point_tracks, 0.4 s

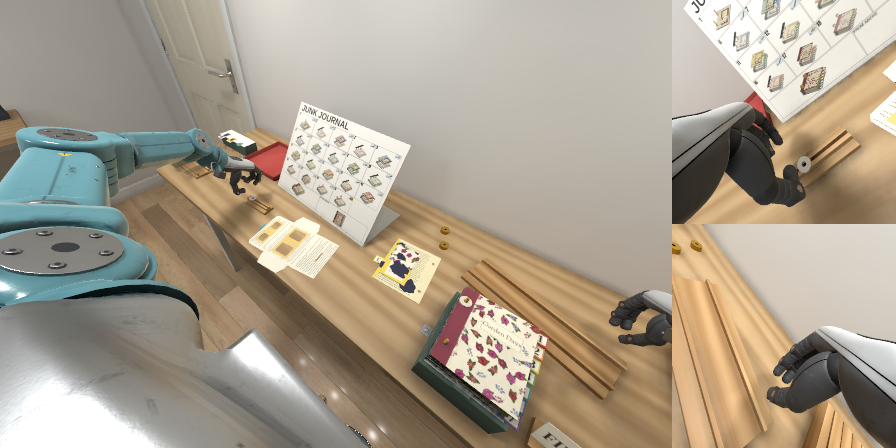R 540 199 447, 0 70 72, 44 -65 62, 16, tips 15 31 124, 21 62 126, 4 63 125. L -287 -116 795, 0 69 72, -59 58 -56, 20, tips 16 -22 107, 17 -71 107, 6 -44 74. Base. Head 40 46. Camera 548, 0 -70 -72
0: (691.8, 299.2, 0.361)
1: (626.2, 338.2, 0.436)
2: (620.1, 320.3, 0.458)
3: (0.015, 0.031, 0.124)
4: (0.021, 0.062, 0.126)
5: (0.004, 0.063, 0.125)
10: (238.5, 156.0, 0.708)
11: (244.1, 191.3, 0.783)
12: (253.7, 185.3, 0.806)
13: (0.016, -0.022, 0.107)
14: (0.017, -0.071, 0.107)
15: (0.006, -0.044, 0.074)
base: (0.000, 0.000, 0.000)
head: (0.701, 0.800)

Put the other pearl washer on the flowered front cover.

0: (691.7, 299.2, 0.361)
1: (626.2, 338.2, 0.436)
2: (620.1, 320.3, 0.458)
10: (241.4, 164.7, 0.729)
11: (246.5, 198.3, 0.804)
12: (255.9, 192.2, 0.826)
